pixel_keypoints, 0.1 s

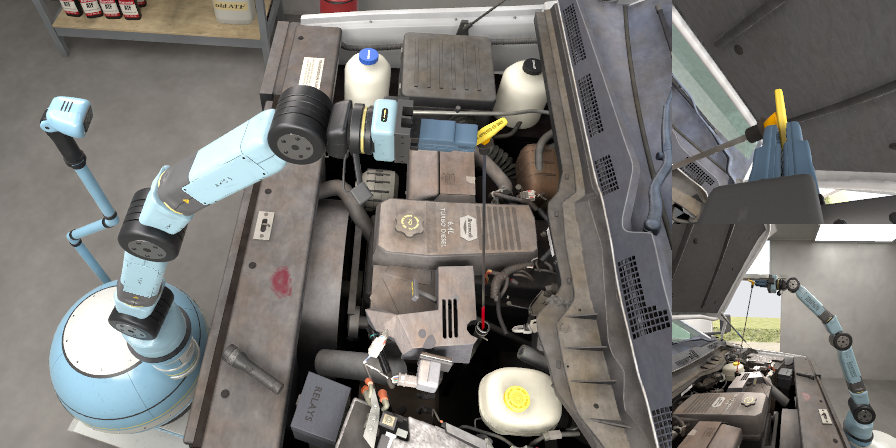R 172 -113 702, 98 10 -14, -11 -27 -96, 6. Camera 2322, 0 -55 -83

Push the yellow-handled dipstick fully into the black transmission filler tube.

R555375517642394519644384526
